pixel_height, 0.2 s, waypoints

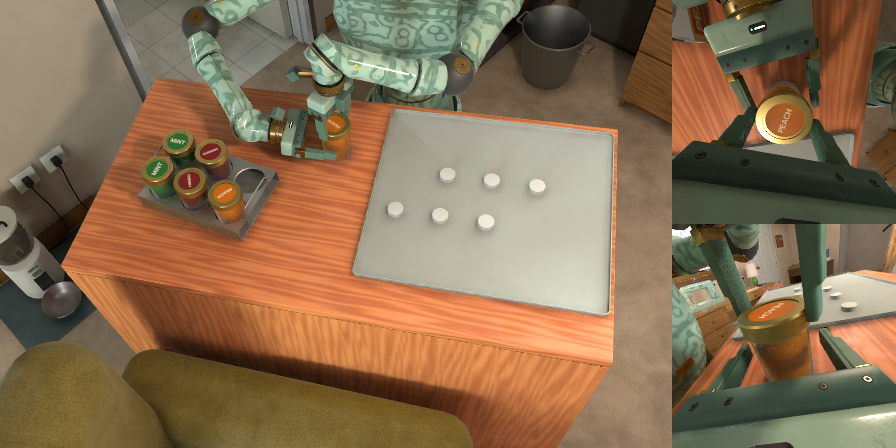R -112 1247 1057, 98 14 -15, -15 -1 -99, 93. L -109 1193 1056, -1 100 1, 59 0 81, 74. Base. Camera 1297, -7 84 55, 100 9 0

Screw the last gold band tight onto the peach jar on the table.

R334137051500499501500 L333123102501500500514 B500501501
